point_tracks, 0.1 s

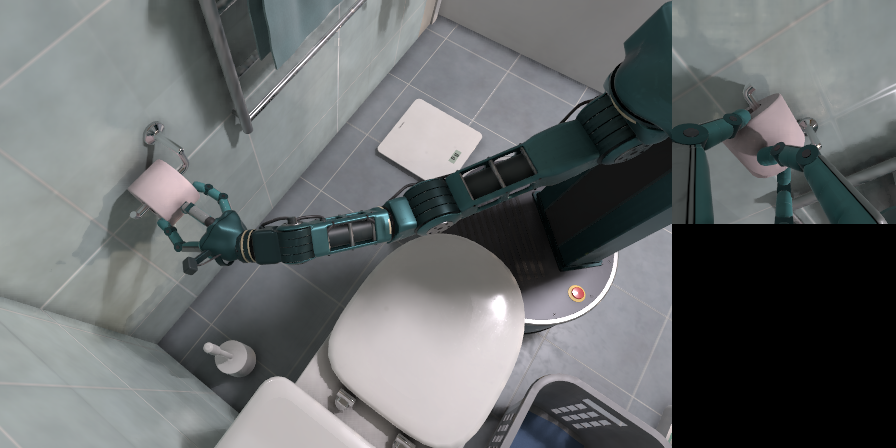R -293 -43 809, -80 -58 17, 54 -81 -23, 70, tips 0 -53 152, -21 -12 134, -46 27 153. Camera 988, 1 -37 -93
0: (226.0, 237.4, 0.789)
1: (165.9, 219.6, 0.820)
2: (187.9, 179.4, 0.799)
3: (0.000, -0.053, 0.152)
4: (-0.021, -0.012, 0.134)
5: (-0.046, 0.027, 0.153)

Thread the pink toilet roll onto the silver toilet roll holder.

0: (226.0, 237.4, 0.790)
1: (166.0, 219.5, 0.820)
2: (187.9, 179.5, 0.799)
3: (0.000, -0.054, 0.152)
4: (-0.019, -0.011, 0.134)
5: (-0.047, 0.028, 0.153)
